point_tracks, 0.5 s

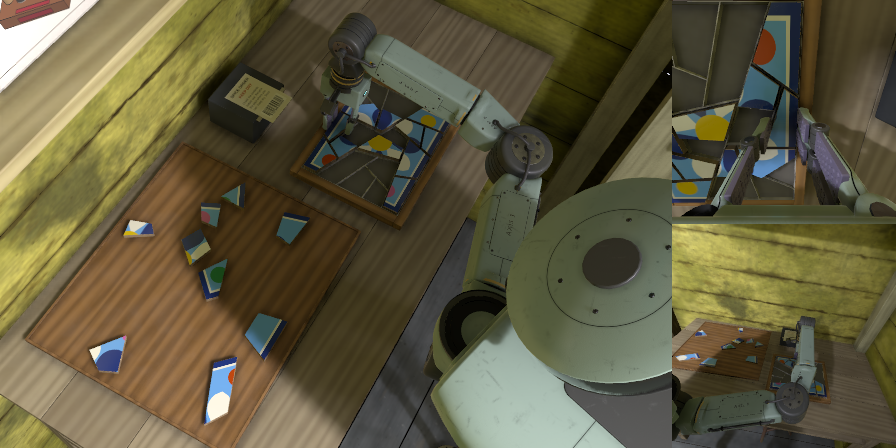R 8 -212 1522, -9 48 87, -88 -45 16, 32. Base. Camera 1267, 9 -48 -87
0: (344.6, 83.2, 1.418)
1: (349.9, 126.1, 1.518)
2: (328.0, 115.3, 1.527)
base: (0.000, 0.000, 0.000)

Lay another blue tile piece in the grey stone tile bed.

0: (344.5, 83.6, 1.419)
1: (353.1, 128.0, 1.518)
2: (324.8, 114.0, 1.529)
